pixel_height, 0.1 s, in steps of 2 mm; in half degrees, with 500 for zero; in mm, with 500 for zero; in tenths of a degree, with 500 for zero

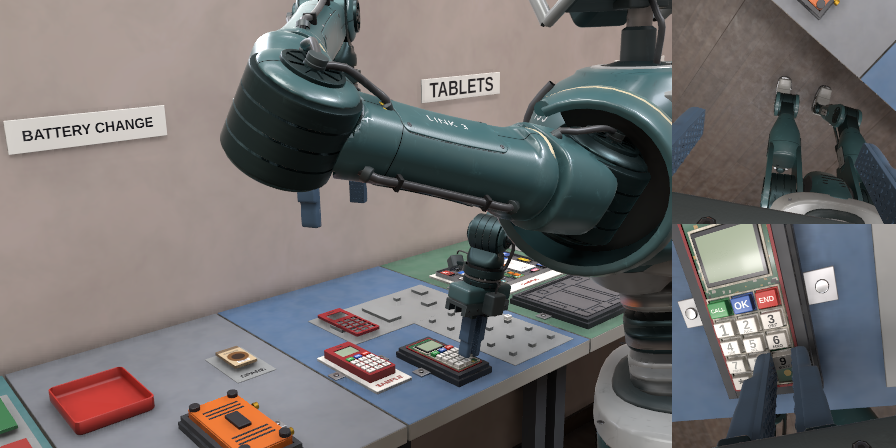R 210 541 1154, -17 98 -4, 79 16 60, 13. L -8 190 809, 1 100 0, 45 -1 89, 110. Base. Camera 1401, -1 26 97, 100 4 0

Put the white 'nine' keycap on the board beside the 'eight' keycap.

R469348430500500500515 L335203605 B500500500
